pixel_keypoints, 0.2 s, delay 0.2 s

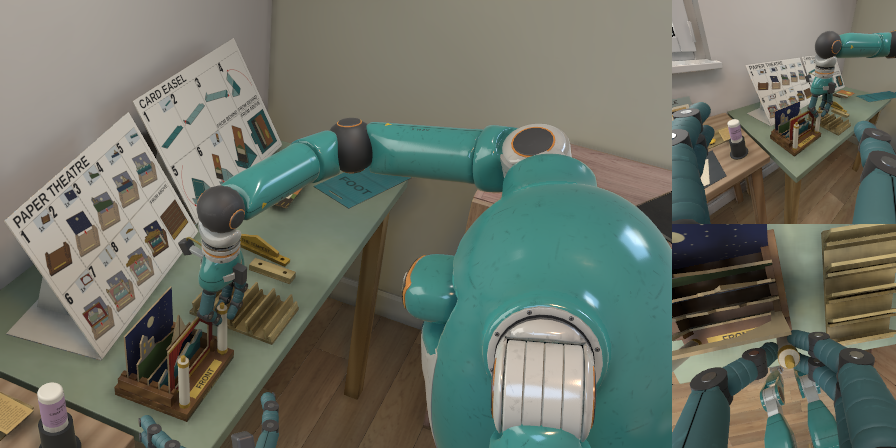R -195 152 1354, -9 74 66, 50 -54 68, 6, tips 0 -12 145, 12 11 147, -12 11 146. L -148 230 943, -43 -48 76, 90 -14 42, 126, tips 0 75 145, 12 -74 147, -12 -74 147. Base. Camera 1790, 9 -82 -57

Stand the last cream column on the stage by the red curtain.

R385560501382640503389629500t500512495i500490496m500492497 L409880501 B500500500
